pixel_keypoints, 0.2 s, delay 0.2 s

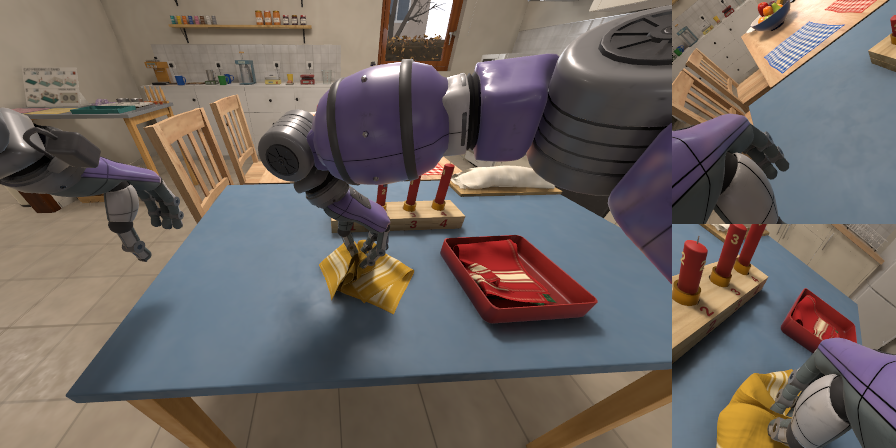R 43 51 424, -3 82 57, 100 0 6, 1, tips 17 39 123, 22 55 126, 3 54 125, -13 49 122. L -267 17 348, 0 82 57, 3 57 -82, 60, tips 15 -10 124, 21 -84 126, 4 -84 125, -13 -85 121. Base. Camera 336, 0 -82 -57

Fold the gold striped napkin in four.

R521475544514555539521555537t500514495i499489496m501497498r500500500 L280398500307540506337495495t500500500i500500500m500500501r500500500 B500500500
